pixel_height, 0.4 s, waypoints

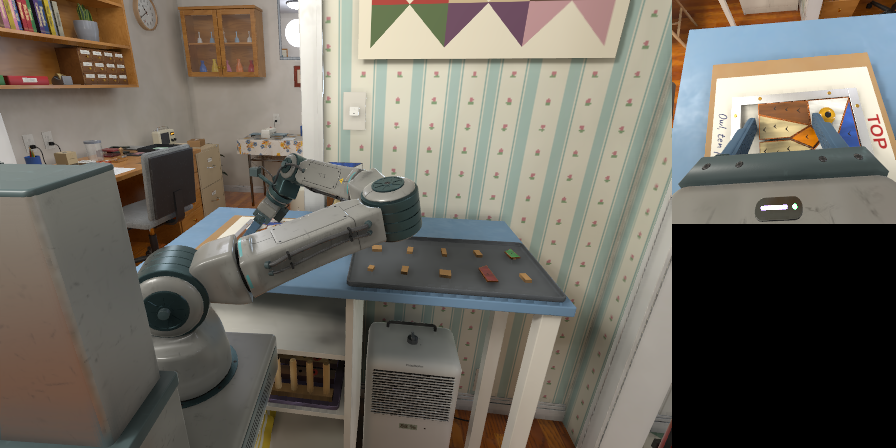R -230 379 916, -60 79 12, 15 -3 99, 80. Base. Camera 421, 0 36 93, 100 0 0

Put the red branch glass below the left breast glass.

R257223063500506500500 B500500500
